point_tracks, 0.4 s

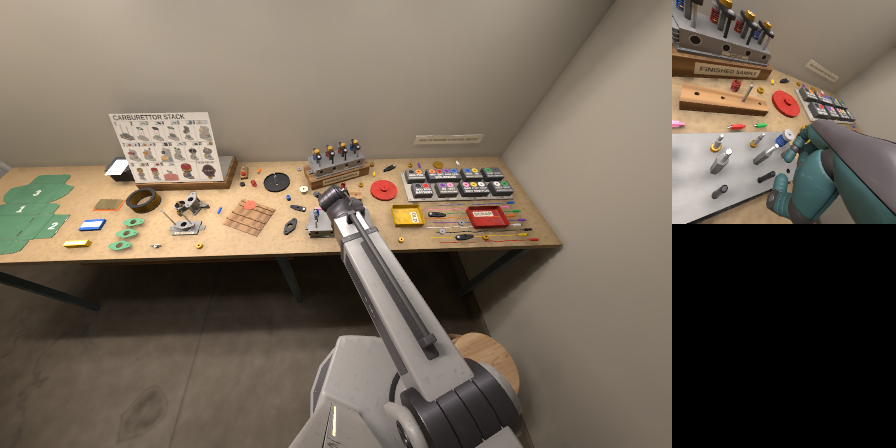R 51 -26 891, -2 60 80, 69 -57 45, 3, tips 18 31 104, 18 64 105, 7 35 85, -9 31 75, -18 32 66. Base. Camera 1678, 0 -58 -82
0: (350.1, 195.5, 0.794)
1: (345.8, 218.2, 0.885)
2: (349.7, 214.9, 0.896)
3: (0.018, 0.031, 0.104)
4: (0.018, 0.064, 0.105)
5: (0.007, 0.035, 0.085)
6: (-0.009, 0.031, 0.075)
7: (-0.018, 0.032, 0.066)
base: (0.000, 0.000, 0.000)

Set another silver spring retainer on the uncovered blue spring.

0: (352.6, 192.9, 0.784)
1: (346.8, 216.9, 0.873)
2: (353.2, 211.9, 0.888)
3: (0.017, 0.022, 0.105)
4: (0.016, 0.074, 0.105)
5: (0.006, 0.036, 0.087)
6: (-0.009, 0.032, 0.078)
7: (-0.018, 0.032, 0.070)
